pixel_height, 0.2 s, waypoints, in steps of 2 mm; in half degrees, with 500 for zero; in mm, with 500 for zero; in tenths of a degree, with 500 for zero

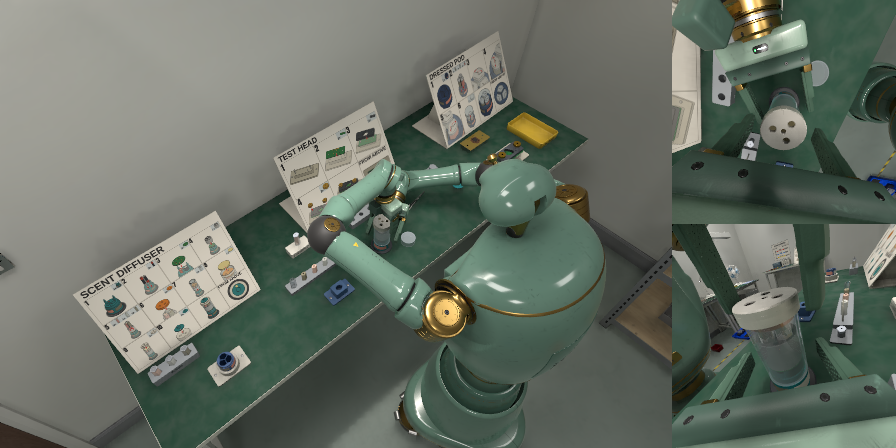R 85 1182 851, -36 23 -90, -93 2 37, 85. L 85 1107 848, -1 100 1, 64 1 -77, 80. Base. Camera 2090, -4 79 61, 100 6 0

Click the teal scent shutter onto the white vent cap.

R384226459501501500500 L380218500502495499500 B500500500
